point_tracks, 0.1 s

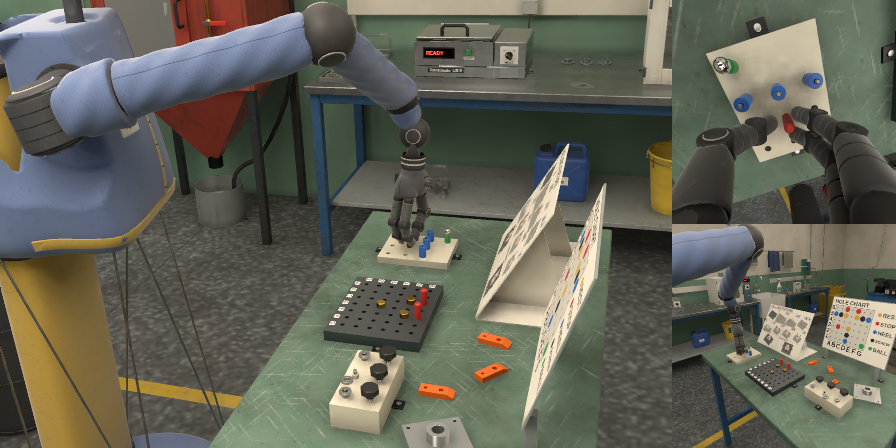R 188 28 2064, 0 94 34, -63 27 -73, 15, tips 0 -19 176, 15 18 178, -15 18 178. Base. Camera 945, -6 -91 -42
0: (411.2, 188.7, 2.023)
1: (413.6, 232.2, 2.076)
2: (405.9, 236.0, 2.051)
3: (0.000, -0.019, 0.176)
4: (0.015, 0.018, 0.178)
5: (-0.015, 0.018, 0.178)
base: (0.000, 0.000, 0.000)

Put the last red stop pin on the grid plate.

0: (410.9, 189.9, 2.023)
1: (413.1, 233.4, 2.076)
2: (406.0, 237.0, 2.053)
3: (0.000, -0.017, 0.175)
4: (0.015, 0.015, 0.177)
5: (-0.015, 0.017, 0.178)
